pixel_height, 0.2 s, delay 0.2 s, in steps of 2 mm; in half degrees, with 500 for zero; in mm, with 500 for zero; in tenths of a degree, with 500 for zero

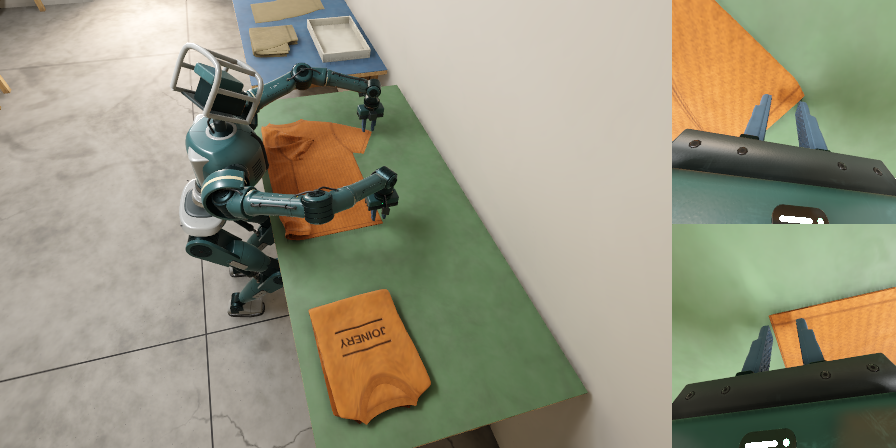R 200 1107 878, 1 100 0, -97 1 -26, 31. L 186 1109 1396, -1 100 0, 97 1 24, 32. Base. Camera 1943, 3 80 60, 100 -3 0

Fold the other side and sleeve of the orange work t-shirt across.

R377218411500500500500 L366129411
